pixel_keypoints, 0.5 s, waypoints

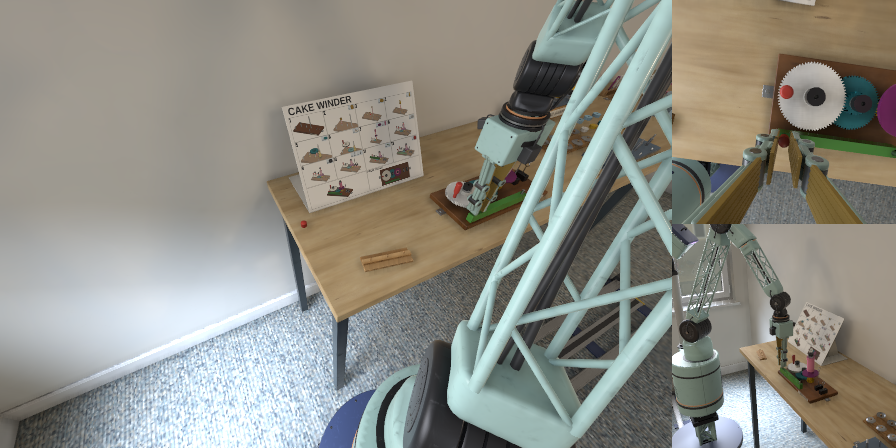R 386 -54 773, 0 68 73, 90 -32 30, 17. Base. Camera 608, 0 -68 -73

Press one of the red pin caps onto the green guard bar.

R657419511636475511644471508 B500500500
